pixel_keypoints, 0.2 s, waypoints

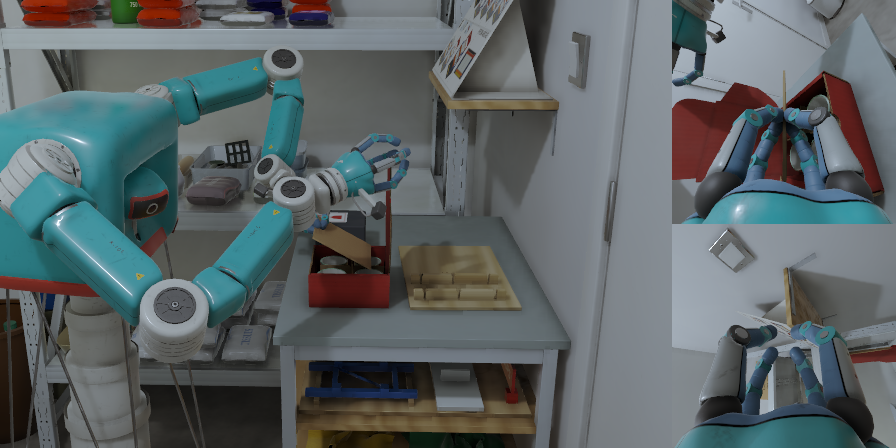R 108 -122 1344, 82 -42 38, -42 -1 91, 25, tips 0 -19 123, 19 0 123, 0 19 123, -19 0 123. L -36 6 1510, 45 52 -73, -87 45 -21, 2, tips 0 8 122, 8 0 122, 0 -7 122, -9 0 122. Base. Camera 608, 0 -95 -31

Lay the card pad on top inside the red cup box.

R511418492579402496563398498t500500500i499500500m500500500 L456457500477506500485500500t500491495i483500489m499518488r517500489 B500500500
